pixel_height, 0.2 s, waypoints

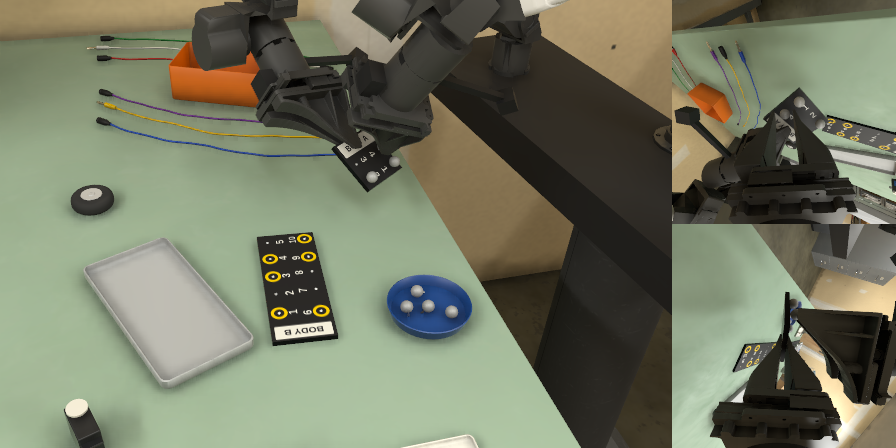R 35 467 788, 45 52 -72, 43 -84 -34, 5. L 78 462 787, -45 83 34, 14 44 -89, 24. Camera 563, 2 60 80, 100 -3 0

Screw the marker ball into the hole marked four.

R352141096500500500495 L386144094519463484497
